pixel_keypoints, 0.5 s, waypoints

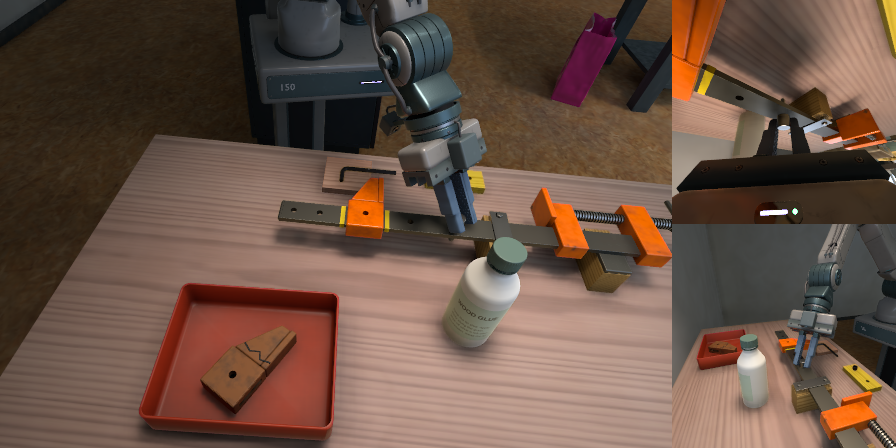R 170 -6 557, 34 89 31, 75 -46 47, 17. Camera 475, 5 -67 -74

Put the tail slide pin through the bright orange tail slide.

R606325441622468446638453444
